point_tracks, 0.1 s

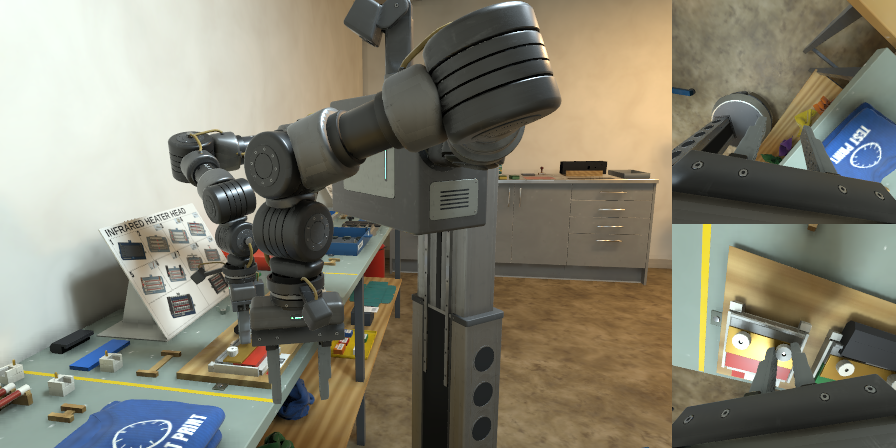R -191 232 978, 3 98 18, -28 -17 94, 20. L -45 211 595, 3 98 19, -99 5 -11, 48. Base. Camera 461, -2 -98 -18
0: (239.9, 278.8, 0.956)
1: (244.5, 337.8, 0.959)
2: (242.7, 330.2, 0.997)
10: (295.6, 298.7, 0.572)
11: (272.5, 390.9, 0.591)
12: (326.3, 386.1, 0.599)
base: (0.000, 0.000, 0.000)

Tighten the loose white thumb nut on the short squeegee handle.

0: (240.0, 278.8, 0.956)
1: (240.2, 337.4, 0.961)
2: (246.8, 330.7, 0.994)
10: (295.8, 298.5, 0.572)
11: (272.8, 390.6, 0.591)
12: (326.5, 385.8, 0.599)
